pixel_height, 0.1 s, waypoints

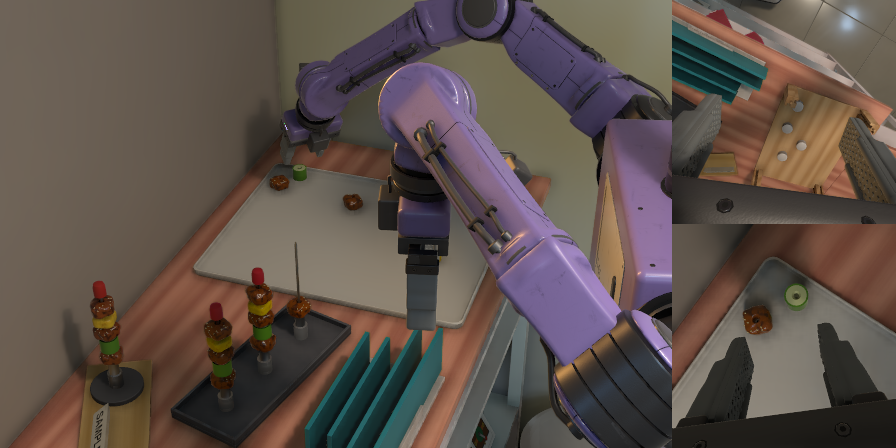R -87 990 1712, -21 84 49, 92 -1 40, 53. L 73 687 903, 0 100 0, -11 0 -99, 94. Base. Camera 1089, -1 56 83, 100 3 0

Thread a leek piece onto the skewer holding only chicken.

R300153061501491501500 L422286402500500500500 B500500500
